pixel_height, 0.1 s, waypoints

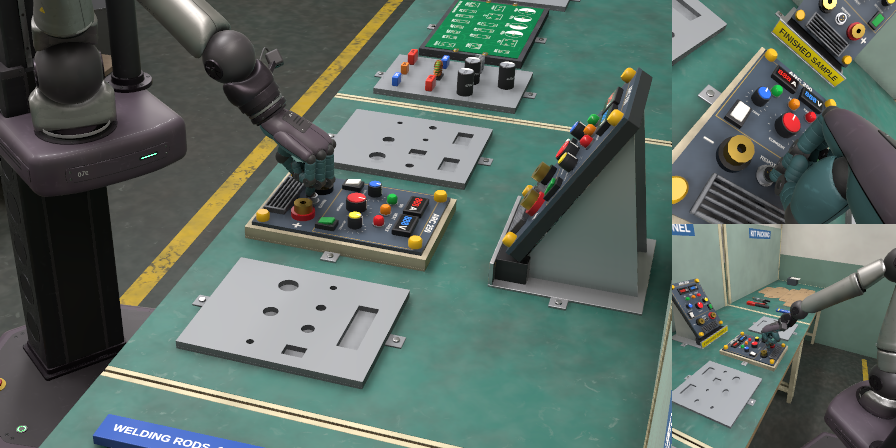R -34 820 1476, 2 100 -1, 94 -3 -33, 0, tips 21 44 80, 18 44 123, 6 44 74, -10 40 66, -22 39 59. Base. Camera 870, 0 51 86, 100 0 0

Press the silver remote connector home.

R305199030501500502500t499500500i499505501m500500500r500499500l500500500 B499501500
